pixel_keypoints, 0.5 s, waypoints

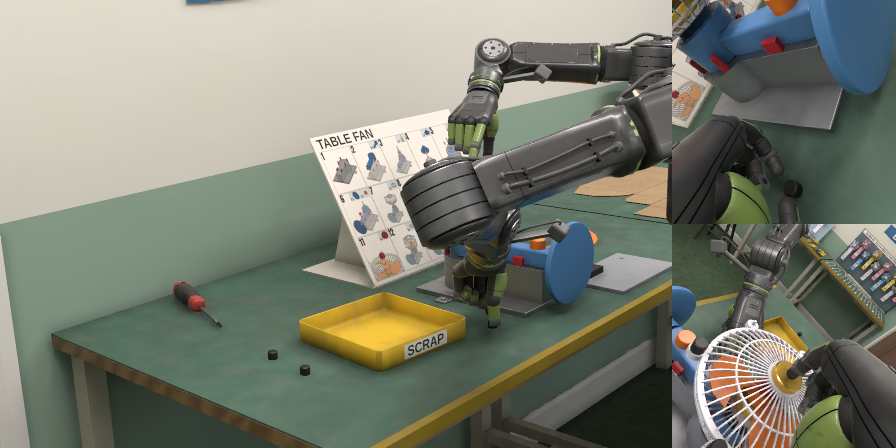R 257 -104 1719, -3 100 9, -42 7 -91, 57, tips 15 -1 124, 14 98 125, 7 44 74, -10 40 66, -21 40 59. L 245 156 1536, 4 97 25, 4 25 -97, 10, tips 17 -28 105, 18 -64 107, 6 -43 74, -10 -40 65, -21 -39 59. Base. Camera 557, -5 -97 -25

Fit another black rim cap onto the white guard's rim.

R643320500646419498636423506t500500500i501485502m500500499r500501499l500500500 L651548504652659506651652501t500495501i500508501m501500500r500500501l501500501 B500500500
